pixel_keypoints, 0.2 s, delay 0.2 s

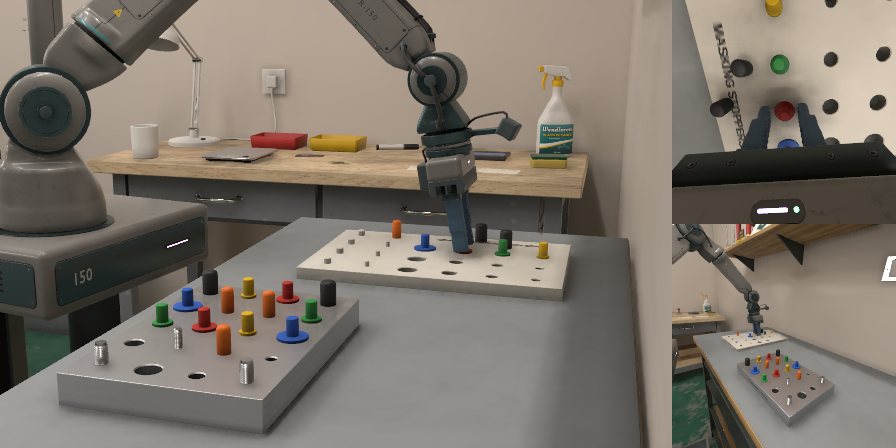R 176 22 1202, 17 97 16, -31 21 -93, 31. Camera 315, 0 -98 -22

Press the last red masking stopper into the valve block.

R612395500626520488624525512
